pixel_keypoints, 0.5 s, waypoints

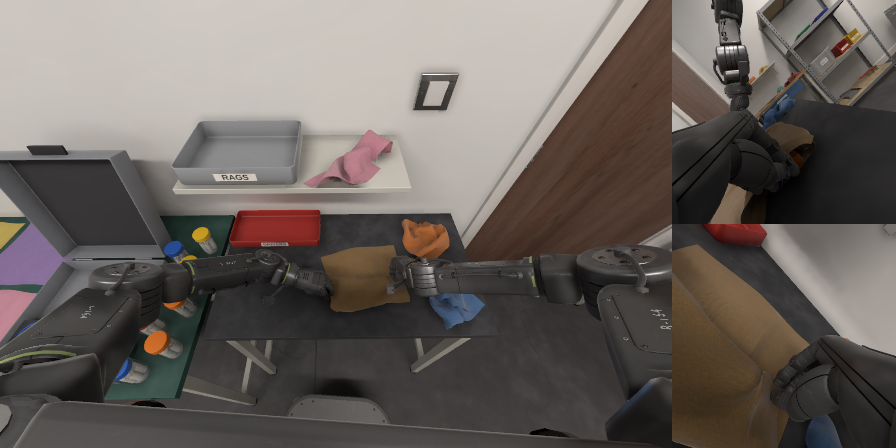R 179 163 750, 1 65 76, -15 -75 64, 0, tips 14 37 102, 18 47 105, 3 45 104, -10 42 102, -24 44 92. L -26 209 719, 46 61 65, -87 19 45, 0, tips 10 -42 103, 17 -38 104, 4 -44 107, -10 -37 101, -23 -39 92. Base. Camera 708, 0 -63 -78

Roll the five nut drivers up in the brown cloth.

R566546500t500511495i498491497m500498499r500500500l500500500 L468577500t505483492i500509496m500510495r500499501l500500500 B500500500
